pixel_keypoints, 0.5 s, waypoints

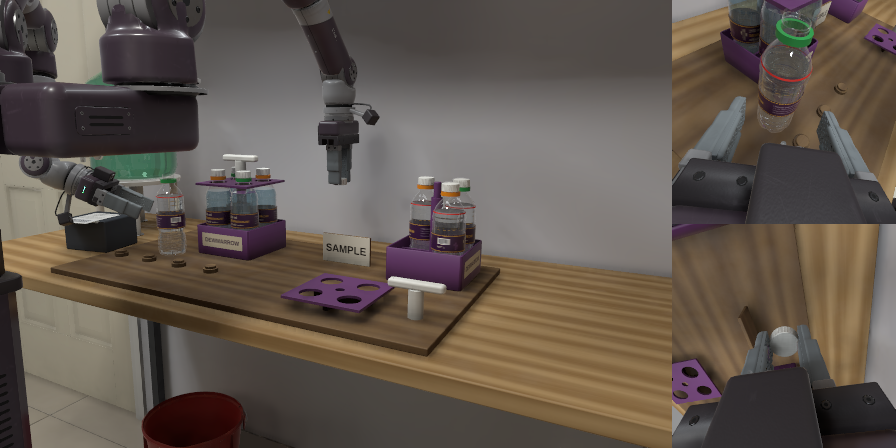R 8 -102 1181, 1 98 21, 51 -19 84, 30. L -422 -36 1163, 90 41 13, 6 19 -98, 80. Base. Camera 315, 0 -98 -20

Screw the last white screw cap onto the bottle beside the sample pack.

R453282498456366497454366497 L252440500298480500312469500 B500500500
